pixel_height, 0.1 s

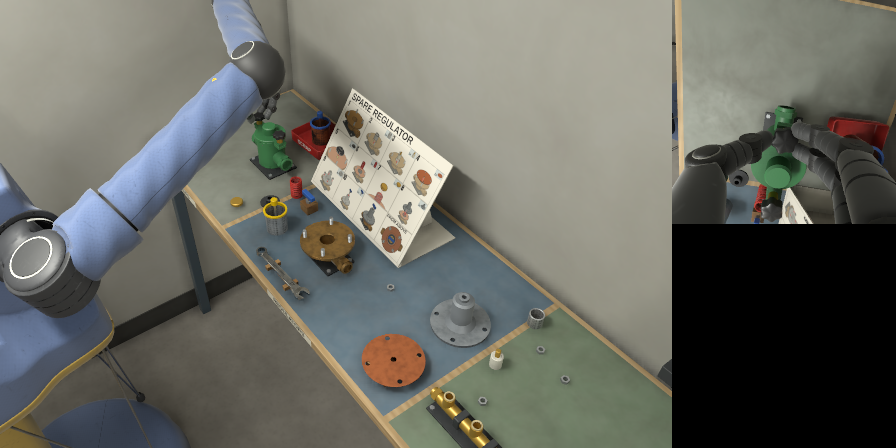R -255 1081 1639, 0 100 0, 76 0 66, 23, tips 0 -26 176, 15 18 177, -15 21 178. Base. Camera 1233, -2 68 73, 100 2 0

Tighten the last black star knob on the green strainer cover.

R257112155500498500503t500498500i500502500m500502500 B500500500
